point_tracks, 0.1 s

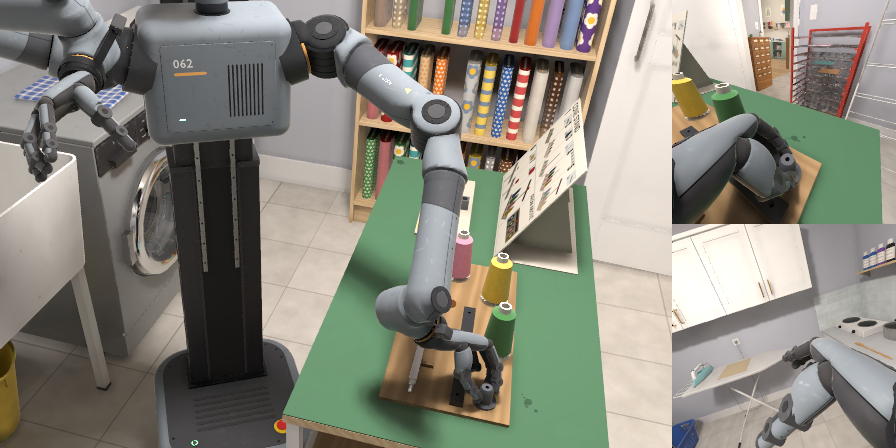R -333 -99 910, 54 82 -21, -66 26 -70, 96, tips 17 -13 122, 29 106 123, 6 107 125, -18 107 121. L 262 293 1193, 30 95 7, -80 29 -52, 17, tips 17 -29 123, 25 -63 124, 6 -62 123, -13 -40 63. Base. Camera 916, 4 -84 -54
0: (48.0, 80.9, 0.935)
1: (125.9, 142.3, 0.951)
2: (46.4, 157.7, 0.869)
3: (0.017, -0.013, 0.122)
4: (0.029, 0.106, 0.123)
5: (0.006, 0.107, 0.125)
6: (-0.018, 0.107, 0.121)
10: (463.4, 325.1, 1.185)
11: (476.0, 393.4, 1.183)
12: (490.3, 384.6, 1.202)
13: (0.017, -0.029, 0.123)
14: (0.025, -0.063, 0.124)
15: (0.006, -0.062, 0.123)
16: (-0.013, -0.040, 0.063)
base: (0.000, 0.000, 0.000)

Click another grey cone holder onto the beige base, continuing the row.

0: (48.0, 80.8, 0.935)
1: (125.9, 142.1, 0.951)
2: (46.4, 157.6, 0.869)
10: (465.6, 313.9, 1.171)
11: (481.3, 381.2, 1.173)
12: (489.9, 376.0, 1.184)
13: (0.019, -0.042, 0.120)
14: (0.024, -0.056, 0.122)
15: (0.006, -0.056, 0.121)
16: (-0.013, -0.040, 0.061)
